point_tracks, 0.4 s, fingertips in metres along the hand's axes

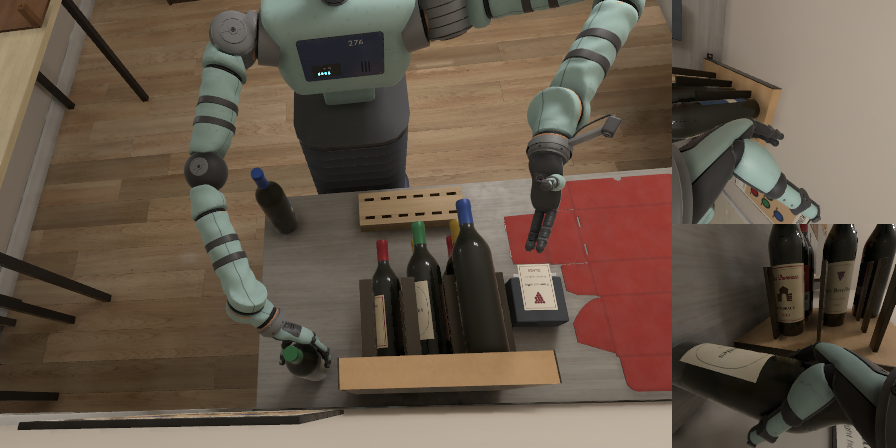R -69 305 941, 10 90 42, 99 -5 -11, 81, tips 12 -11 103, 18 89 104, 3 89 105. L 292 -10 601, -51 48 -72, -11 -86 -50, 81, tips 12 11 103, 18 -89 104, 3 -89 106. Base. Camera 1140, -12 -39 -91
0: (296.6, 316.2, 0.890)
1: (281.7, 360.3, 0.946)
2: (326.2, 359.4, 0.935)
3 thumb: (0.012, -0.011, 0.103)
4 index: (0.018, 0.089, 0.104)
5 middle: (0.003, 0.089, 0.105)
10: (552.1, 181.6, 0.687)
11: (545.3, 184.1, 0.576)
12: (535.7, 245.6, 0.626)
13 thumb: (0.012, 0.011, 0.103)
14 index: (0.018, -0.089, 0.104)
15 middle: (0.003, -0.089, 0.106)
base: (0.000, 0.000, 0.000)

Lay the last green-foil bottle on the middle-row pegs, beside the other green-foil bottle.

0: (296.7, 316.4, 0.891)
1: (283.2, 360.4, 0.946)
2: (324.4, 359.8, 0.936)
3 thumb: (0.012, 0.000, 0.105)
4 index: (0.018, 0.084, 0.105)
5 middle: (0.003, 0.084, 0.105)
10: (552.1, 181.3, 0.686)
11: (545.2, 183.7, 0.575)
12: (535.7, 245.3, 0.626)
13 thumb: (0.013, 0.010, 0.103)
14 index: (0.017, -0.089, 0.104)
15 middle: (0.003, -0.090, 0.106)
